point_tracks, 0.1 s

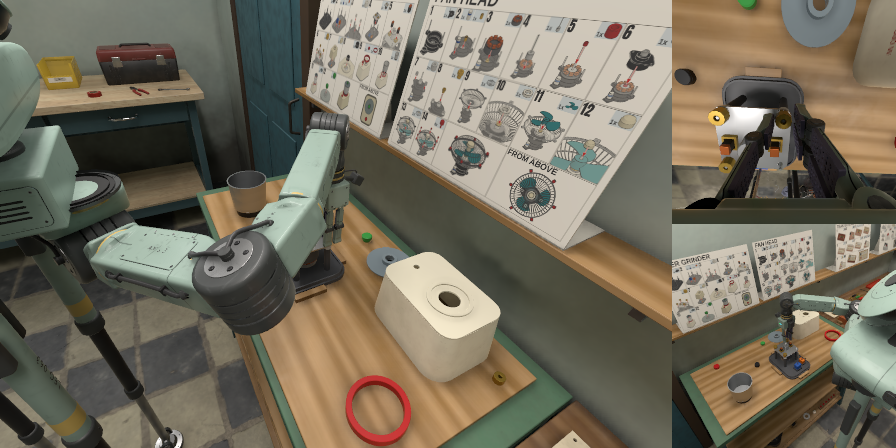R -19 22 787, -3 81 58, 52 51 -69, 25. Base. Camera 615, 3 -81 -58
0: (327.9, 187.7, 0.717)
1: (322.3, 227.5, 0.802)
2: (332.0, 237.5, 0.771)
base: (0.000, 0.000, 0.000)

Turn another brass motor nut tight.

0: (327.9, 188.0, 0.717)
1: (318.9, 229.7, 0.796)
2: (335.5, 235.5, 0.779)
